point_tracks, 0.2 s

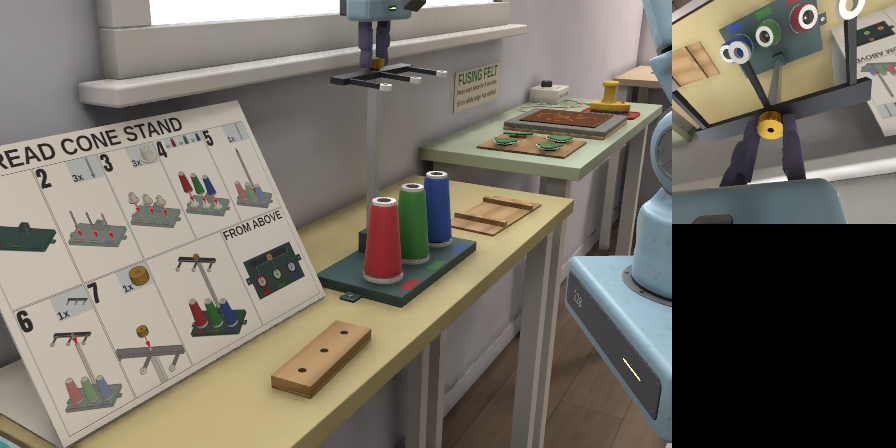R 47 -238 1017, 0 94 33, -65 25 -72, 26. Camera 420, -1 -95 -32
0: (368.8, -30.7, 0.978)
1: (377.2, 56.6, 1.034)
2: (357.4, 59.1, 1.001)

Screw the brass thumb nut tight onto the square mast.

0: (367.1, -30.6, 0.982)
1: (372.2, 57.3, 1.025)
2: (359.6, 57.8, 1.017)
